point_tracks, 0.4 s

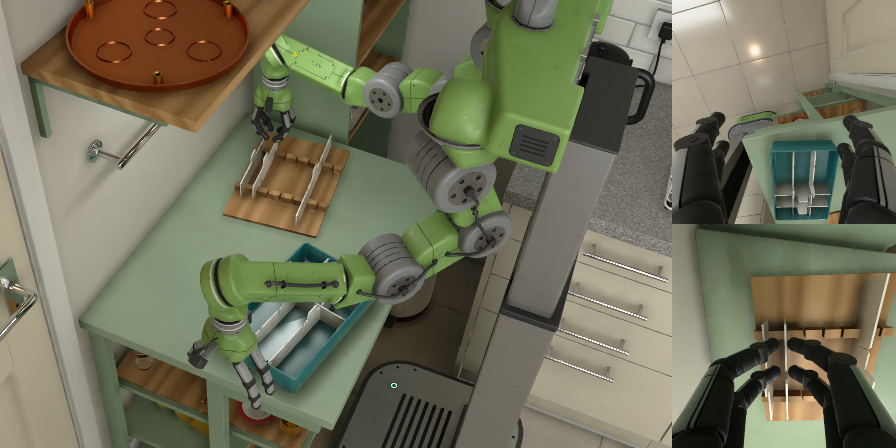R -159 -231 2186, -8 69 72, 96 24 -13, 8, tips 19 -12 146, 18 12 146, -18 12 147, -18 -12 146. L -187 264 1538, -8 69 72, -80 -47 37, 126, tips 18 74 147, 18 -74 147, -18 -74 147, -18 74 147. Base. Camera 2269, 8 -70 -71
0: (273.5, 93.0, 2.100)
1: (266.8, 129.9, 2.187)
2: (277.4, 132.4, 2.184)
3: (0.019, -0.012, 0.146)
4: (0.018, 0.012, 0.146)
5: (-0.018, 0.012, 0.147)
6: (-0.018, -0.012, 0.146)
10: (228.8, 331.2, 1.452)
11: (199.1, 350.3, 1.565)
12: (261.3, 394.5, 1.511)
13: (0.018, 0.074, 0.147)
14: (0.018, -0.074, 0.147)
15: (-0.018, -0.074, 0.147)
16: (-0.018, 0.074, 0.147)
base: (0.000, 0.000, 0.000)

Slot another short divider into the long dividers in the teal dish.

0: (273.5, 94.6, 2.101)
1: (266.6, 131.2, 2.189)
2: (277.4, 133.8, 2.186)
3: (0.019, -0.013, 0.147)
4: (0.018, 0.012, 0.147)
6: (-0.018, -0.012, 0.147)
10: (228.9, 331.5, 1.452)
11: (199.2, 350.5, 1.565)
12: (261.4, 394.7, 1.511)
